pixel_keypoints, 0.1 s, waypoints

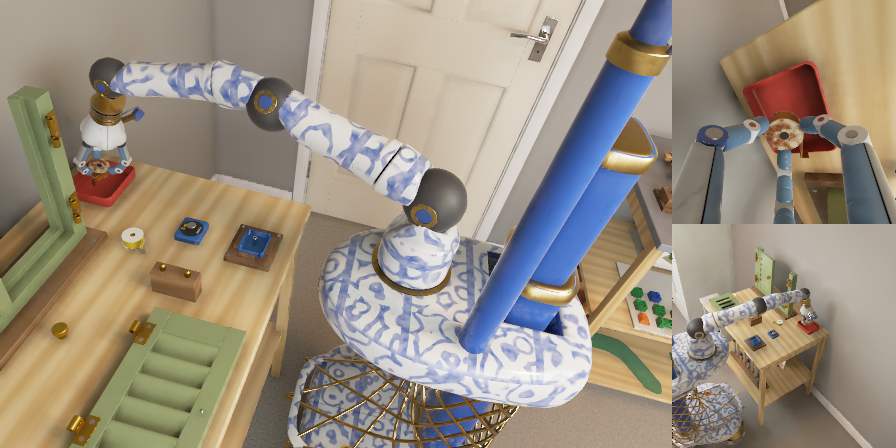R -535 -135 1143, -42 57 71, 38 81 -44, 40, tips 0 -28 146, 24 14 146, -24 14 147. Base. Camera 823, 14 -72 -68

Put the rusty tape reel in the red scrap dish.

R270360508263405504267428510t500505499i492496497m508495497 B500499500
